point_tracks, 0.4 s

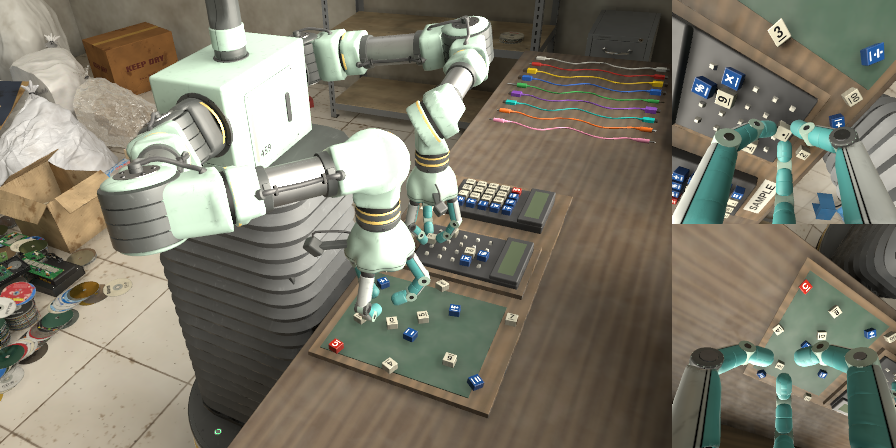R 67 117 886, 8 82 57, 47 -53 70, 26, tips 0 -21 133, 18 10 133, -18 10 133. L 180 19 1152, 8 82 57, -85 35 -40, 19, tips 0 17 146, 14 -10 146, -15 -8 147. Base. Camera 744, -8 -82 -57
0: (378.1, 236.8, 0.818)
1: (374.5, 313.0, 0.870)
2: (387.5, 293.2, 0.903)
3: (0.000, -0.021, 0.133)
4: (0.018, 0.010, 0.133)
5: (-0.018, 0.010, 0.133)
10: (430.7, 178.4, 1.084)
11: (421.8, 236.6, 1.144)
12: (437.8, 229.3, 1.159)
13: (0.000, 0.017, 0.146)
14: (0.014, -0.010, 0.146)
15: (-0.015, -0.008, 0.147)
base: (0.000, 0.000, 0.000)

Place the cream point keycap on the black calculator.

0: (378.1, 236.7, 0.818)
1: (374.5, 313.0, 0.870)
2: (387.6, 293.2, 0.903)
4: (0.018, 0.011, 0.132)
5: (-0.018, 0.011, 0.132)
10: (431.0, 182.7, 1.087)
11: (421.8, 240.7, 1.147)
12: (438.5, 233.0, 1.163)
13: (0.000, 0.019, 0.146)
14: (0.016, -0.010, 0.146)
15: (-0.017, -0.009, 0.147)
